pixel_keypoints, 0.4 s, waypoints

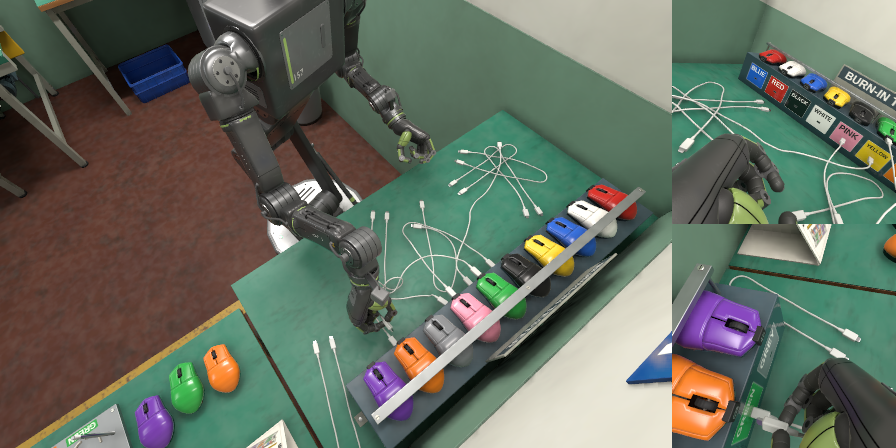R 114 223 737, 69 50 52, -68 70 24, 0, tips 19 34 106, 19 53 108, 7 45 62, -10 43 55, -22 41 50. L 230 -171 949, -5 100 -1, -100 -5 8, 10, tips 17 -29 106, 17 -65 108, 6 -43 74, -10 -40 66, -21 -39 59. Base. Camera 855, -5 -48 -87

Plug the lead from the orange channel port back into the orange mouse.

R503636534553641492550647503t500507497i501493495m500500500r500500500l500500500 L579350500571411500585411499t500501500i500500500m500500500r500500500l501500499 B500500500
